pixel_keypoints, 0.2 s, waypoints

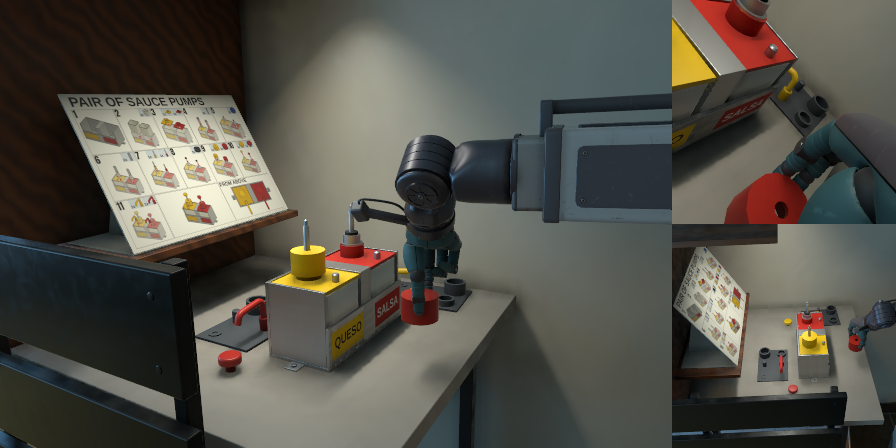R 126 108 772, 2 97 22, 24 -22 95, 46, tips 15 15 122, 24 75 123, 6 76 122, -8 29 70, -16 30 60. Base. Camera 388, -3 -98 -22

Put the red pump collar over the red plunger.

R574434513576558522572544505t502527493i498484497m500487496r500499496l500500498 B500500500
